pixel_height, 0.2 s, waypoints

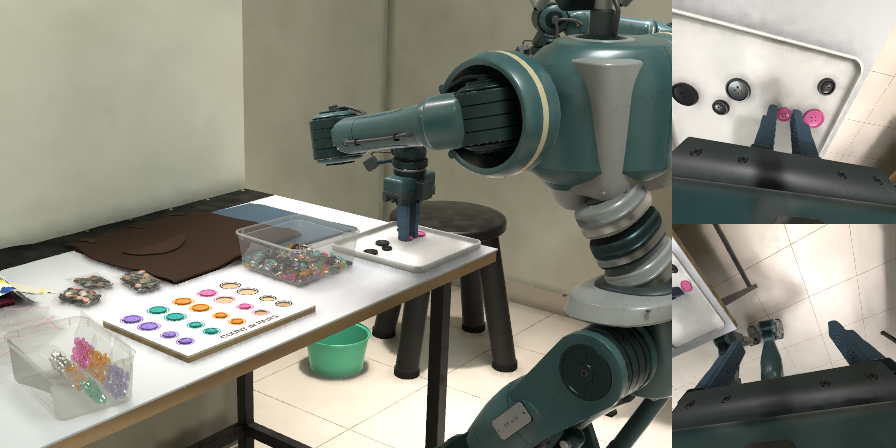R 420 381 1998, 0 100 0, 78 0 62, 110. L 148 585 1895, 0 100 0, 66 0 76, 19. Base. Camera 602, 0 29 96, 100 -1 0

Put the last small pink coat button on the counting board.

L407229026500500500496 B500500500
